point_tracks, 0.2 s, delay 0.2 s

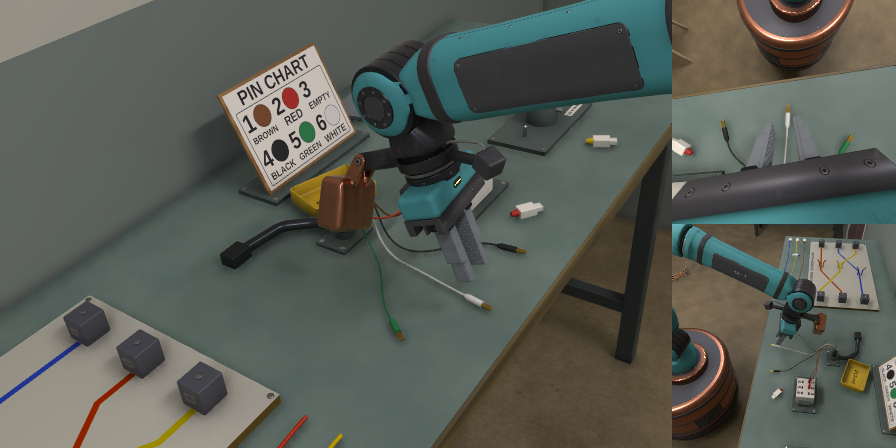R 157 46 857, 39 85 36, -52 53 -67, 26. Camera 589, -10 -82 -56
0: (433.6, 173.0, 0.814)
1: (476.7, 251.2, 0.872)
2: (460.9, 273.2, 0.842)

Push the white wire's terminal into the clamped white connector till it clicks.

0: (426.1, 189.2, 0.828)
1: (475.5, 264.5, 0.880)
2: (460.2, 286.8, 0.849)
